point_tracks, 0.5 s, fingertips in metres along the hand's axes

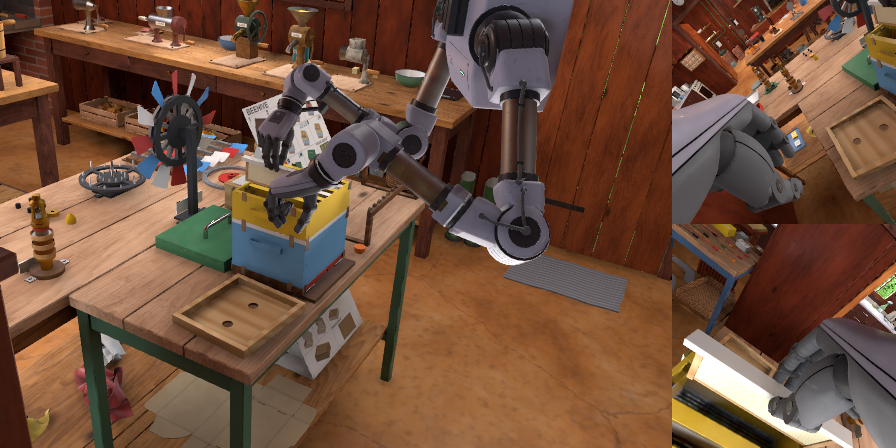R -150 -152 1609, -11 91 40, -46 31 -83, 12, tips 14 34 124, 22 61 125, 5 61 125, -12 43 56, -28 40 51. L -89 -3 1203, -16 86 49, 88 35 -32, 23, tips 15 -28 125, 22 -66 125, 5 -65 125, -11 -40 66, -27 -38 60. Base. Camera 962, 8 -89 -46
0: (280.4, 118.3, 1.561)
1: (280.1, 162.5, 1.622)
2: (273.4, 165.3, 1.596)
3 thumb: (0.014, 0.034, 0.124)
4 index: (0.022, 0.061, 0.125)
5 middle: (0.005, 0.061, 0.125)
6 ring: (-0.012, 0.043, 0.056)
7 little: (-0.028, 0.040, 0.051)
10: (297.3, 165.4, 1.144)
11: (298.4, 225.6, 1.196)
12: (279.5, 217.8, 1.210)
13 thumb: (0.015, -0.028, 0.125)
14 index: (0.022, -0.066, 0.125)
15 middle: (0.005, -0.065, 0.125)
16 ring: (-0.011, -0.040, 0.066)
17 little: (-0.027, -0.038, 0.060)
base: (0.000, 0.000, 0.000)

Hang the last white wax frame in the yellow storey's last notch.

0: (278.8, 137.6, 1.584)
1: (277.8, 181.2, 1.640)
2: (273.7, 183.2, 1.622)
3 thumb: (0.019, 0.063, 0.111)
4 index: (0.021, 0.046, 0.119)
5 middle: (0.005, 0.046, 0.118)
7 little: (-0.027, 0.040, 0.051)
14 index: (0.023, -0.066, 0.126)
